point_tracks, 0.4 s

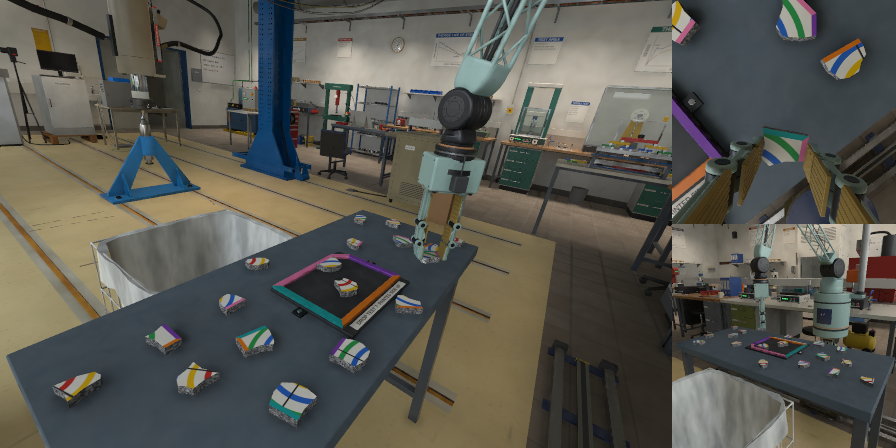R 248 65 793, -10 92 37, 99 5 14, 52. Camera 1258, 9 -92 -37
0: (441.1, 204.2, 0.748)
1: (417.4, 247.5, 0.788)
2: (443.8, 248.5, 0.798)

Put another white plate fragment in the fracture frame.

0: (403.8, 205.2, 0.709)
1: (388.4, 255.1, 0.732)
2: (401.4, 247.5, 0.777)
